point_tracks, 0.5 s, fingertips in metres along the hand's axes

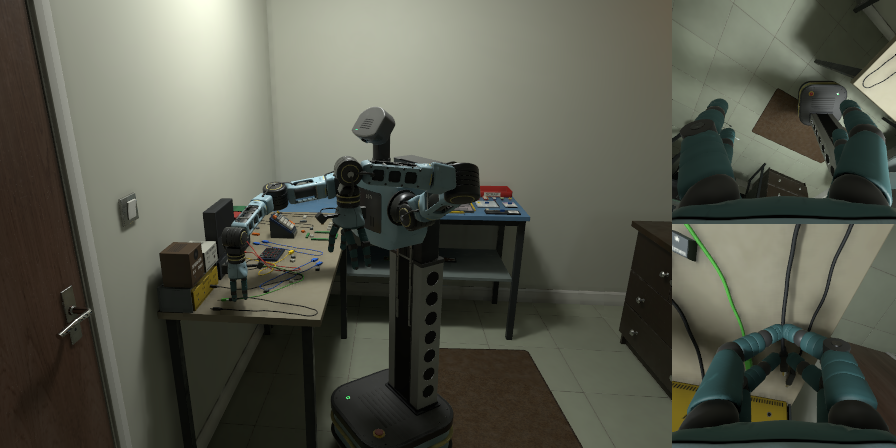R -336 254 1669, 2 95 31, 19 30 -93, 0, tips 19 -6 129, 19 4 129, -19 10 130, -19 -11 130. L 33 79 1237, 1 95 31, -46 -27 84, 112, tips 19 66 131, 19 -66 131, -19 -66 131, -19 66 131. Base. Camera 1600, -1 -95 -31
0: (236.2, 263.8, 1.632)
1: (239.1, 294.1, 1.679)
2: (239.1, 296.6, 1.660)
3 thumb: (0.019, -0.006, 0.129)
4 index: (0.019, 0.004, 0.129)
5 middle: (-0.019, 0.010, 0.130)
6 ring: (-0.019, -0.011, 0.130)
10: (347.5, 209.2, 1.200)
11: (335.9, 245.7, 1.293)
12: (360.7, 262.1, 1.182)
13 thumb: (0.019, 0.066, 0.131)
14 index: (0.019, -0.066, 0.131)
15 middle: (-0.019, -0.066, 0.131)
16 ring: (-0.019, 0.066, 0.131)
base: (0.000, 0.000, 0.000)

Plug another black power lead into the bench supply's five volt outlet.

0: (219.5, 257.6, 1.671)
1: (222.1, 287.3, 1.718)
2: (220.3, 289.8, 1.699)
3 thumb: (0.019, 0.021, 0.109)
4 index: (0.019, -0.034, 0.093)
5 middle: (-0.019, -0.034, 0.092)
6 ring: (-0.019, 0.033, 0.091)
10: (347.4, 209.2, 1.200)
11: (335.9, 245.6, 1.293)
12: (360.6, 262.1, 1.182)
